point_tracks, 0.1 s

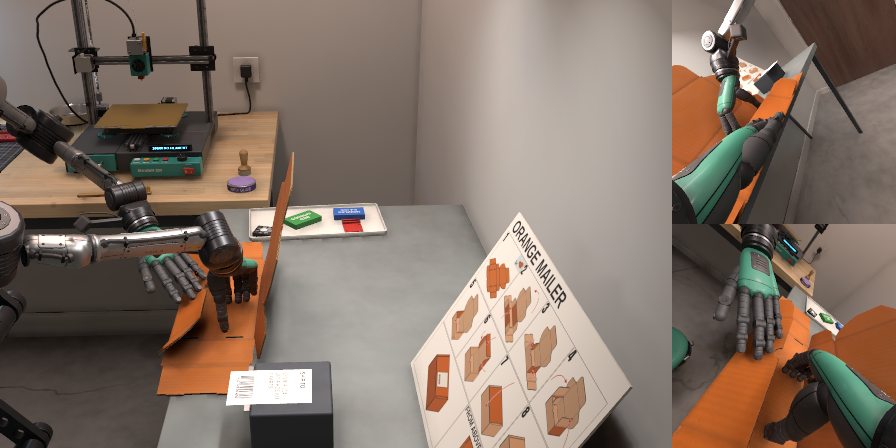R -192 152 1346, 2 91 42, 3 -42 91, 76, tips 13 2 125, 21 92 125, 3 94 125, -12 93 122, -27 91 108. L -325 143 1446, 19 95 24, -59 -8 80, 29, tips 56 -104 74, 26 -141 101, 5 -156 99, -13 -150 92, -39 -125 82. Base. Camera 1571, -1 -91 -41
0: (220.8, 248.6, 1.295)
1: (221.9, 324.0, 1.302)
2: (230.7, 295.5, 1.389)
3: (0.013, 0.002, 0.125)
4: (0.021, 0.092, 0.125)
5: (0.003, 0.094, 0.125)
6: (-0.012, 0.093, 0.122)
7: (-0.027, 0.091, 0.108)
10: (148.2, 238.4, 1.418)
11: (158.7, 296.2, 1.466)
12: (169.3, 300.5, 1.426)
13: (0.056, -0.104, 0.074)
14: (0.026, -0.141, 0.101)
15: (0.005, -0.156, 0.099)
16: (-0.013, -0.150, 0.092)
17: (-0.039, -0.125, 0.082)
base: (0.000, 0.000, 0.000)

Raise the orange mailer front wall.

0: (222.0, 256.6, 1.299)
1: (222.4, 330.5, 1.309)
2: (230.0, 304.4, 1.389)
3: (0.016, 0.009, 0.125)
4: (0.021, 0.088, 0.126)
5: (0.004, 0.091, 0.125)
7: (-0.028, 0.094, 0.107)
10: (152.2, 254.1, 1.429)
11: (159.2, 310.1, 1.481)
12: (170.2, 315.9, 1.443)
13: (0.055, -0.104, 0.074)
14: (0.026, -0.143, 0.097)
15: (0.004, -0.153, 0.102)
16: (-0.019, -0.147, 0.095)
17: (-0.040, -0.122, 0.086)
base: (0.000, 0.000, -0.001)
